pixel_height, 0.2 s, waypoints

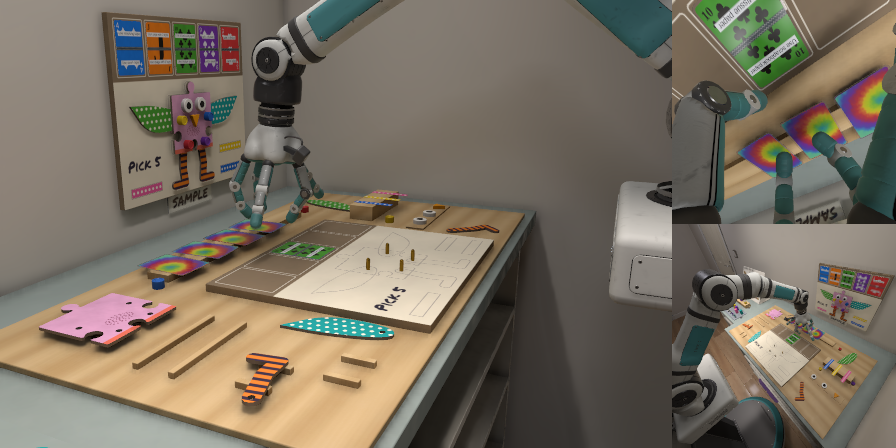R -111 261 1032, -8 100 4, -91 -9 40, 59, tips 0 -38 147, 112 -36 129, 22 30 146, -22 30 146, -112 -36 130. Base. Camera 336, 0 27 96, 100 0 0

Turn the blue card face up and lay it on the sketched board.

R267208066497497495520t500489500i499500500m507510500r493509500l500500500 B500500500
